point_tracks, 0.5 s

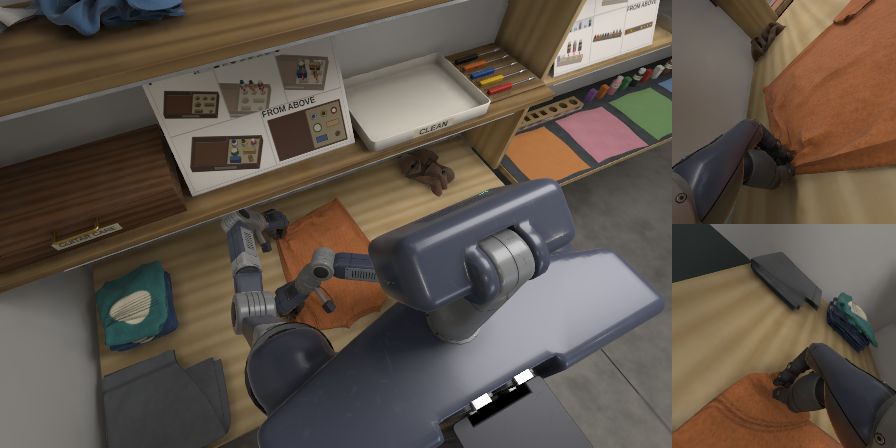R -129 269 1077, 1 55 83, -91 35 -22, 0, tips 16 38 125, 22 51 126, 8 50 126, -13 47 122, -28 49 109. L -195 38 1231, -6 46 89, -78 53 -33, 0, tips 15 -36 125, 22 -50 125, 5 -51 126, -12 -47 121, -28 -49 110. Base. Camera 1063, -1 -55 -84
0: (287.1, 297.7, 0.977)
1: (295.1, 311.4, 1.080)
2: (288.8, 314.2, 1.075)
3: (0.016, 0.038, 0.125)
4: (0.022, 0.051, 0.126)
5: (0.008, 0.050, 0.126)
6: (-0.013, 0.047, 0.122)
7: (-0.028, 0.049, 0.109)
10: (275.0, 217.6, 1.125)
11: (275.7, 235.8, 1.228)
12: (280.5, 232.6, 1.234)
13: (0.015, -0.036, 0.125)
14: (0.022, -0.050, 0.125)
15: (0.005, -0.051, 0.126)
16: (-0.012, -0.047, 0.121)
17: (-0.028, -0.049, 0.110)
base: (0.000, 0.000, 0.000)

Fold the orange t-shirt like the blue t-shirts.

0: (288.7, 295.0, 0.969)
1: (296.8, 309.2, 1.071)
2: (290.5, 311.9, 1.067)
3: (0.021, 0.078, 0.104)
4: (0.018, 0.027, 0.114)
5: (0.005, 0.037, 0.119)
6: (-0.013, 0.048, 0.122)
7: (-0.028, 0.050, 0.109)
10: (275.3, 218.3, 1.123)
11: (275.9, 236.6, 1.226)
12: (280.8, 233.5, 1.232)
13: (0.020, -0.079, 0.103)
14: (0.018, -0.027, 0.113)
15: (0.005, -0.039, 0.120)
